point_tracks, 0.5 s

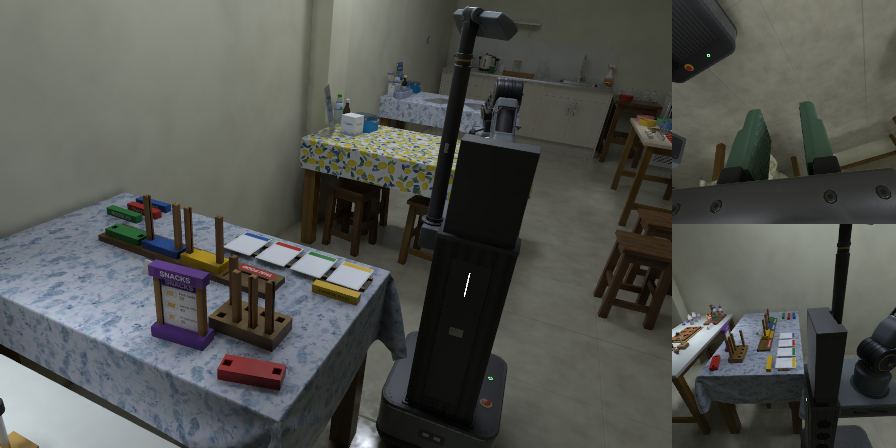R 696 -313 2108, 17 92 35, 63 -38 68, 28. Base. Camera 839, 8 -90 -42
0: (490.4, 125.6, 2.066)
1: (489.7, 154.0, 2.092)
2: (494.2, 151.0, 2.125)
base: (0.000, 0.000, 0.000)

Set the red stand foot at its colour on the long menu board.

base: (-0.037, 0.000, 0.029)
